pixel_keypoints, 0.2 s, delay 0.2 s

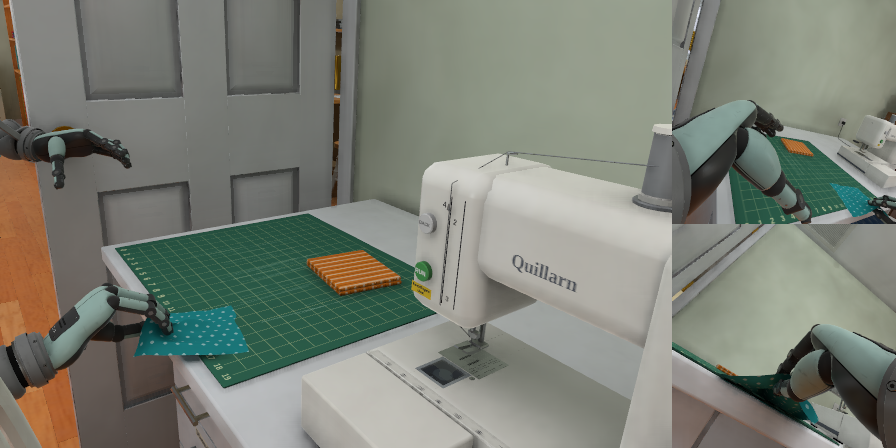R -239 131 724, 74 24 63, 37 -93 -7, 0, tips 15 41 125, 21 53 126, 3 47 126, -12 47 122. L -440 -100 968, 61 64 -47, -79 48 -38, 96, tips 15 12 123, 21 -106 124, 4 -106 125, -13 -107 122. Camera 1140, 3 -94 -33

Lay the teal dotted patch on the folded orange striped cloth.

R263513497338586494348563499t506545471i497472485m502486492r500501500 L231360500225437500286395500
